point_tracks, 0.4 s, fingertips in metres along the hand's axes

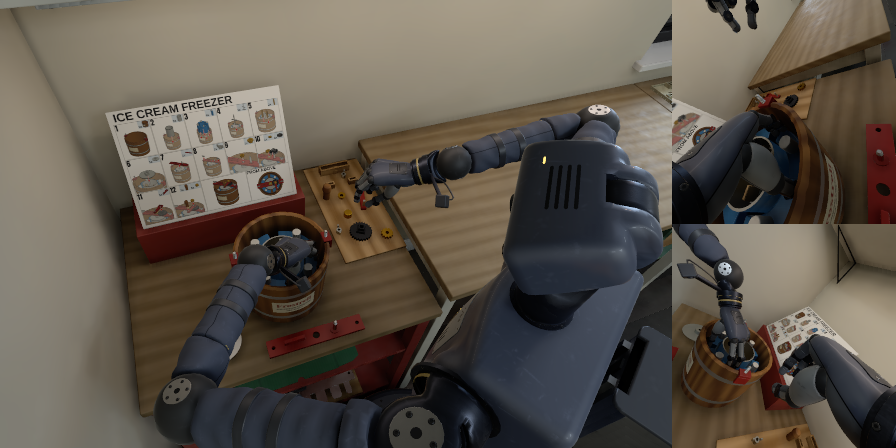R 66 -55 1021, -48 52 71, -87 -35 -33, 6, tips 15 32 125, 15 62 126, 6 44 74, -10 40 66, -22 39 59. L -84 115 1072, 3 55 84, -54 71 -45, 84, tips 15 3 125, 24 -96 126, 6 -97 126, -10 -40 66, -22 -39 60. Base. Camera 1063, 6 -62 -78
0: (392.4, 168.7, 0.936)
1: (367.7, 201.6, 1.026)
2: (358.3, 197.5, 1.017)
3 thumb: (0.015, 0.032, 0.125)
4 index: (0.015, 0.062, 0.126)
5 middle: (0.006, 0.044, 0.074)
6 ring: (-0.010, 0.040, 0.066)
7 little: (-0.022, 0.039, 0.059)
10: (295.6, 245.0, 0.972)
11: (288.6, 286.1, 1.049)
12: (312.9, 253.8, 1.096)
13 thumb: (0.015, 0.003, 0.125)
14 index: (0.024, -0.096, 0.126)
15 middle: (0.006, -0.097, 0.126)
16 ring: (-0.010, -0.040, 0.066)
17 little: (-0.022, -0.039, 0.060)
base: (0.000, 0.000, 0.000)

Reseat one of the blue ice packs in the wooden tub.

0: (392.4, 168.6, 0.937)
1: (367.8, 201.6, 1.026)
2: (358.3, 197.4, 1.017)
7 little: (-0.021, 0.039, 0.059)
10: (296.8, 242.2, 0.970)
11: (289.6, 283.7, 1.047)
12: (313.8, 251.6, 1.094)
14 index: (0.023, -0.096, 0.126)
15 middle: (0.006, -0.096, 0.125)
17 little: (-0.021, -0.039, 0.060)
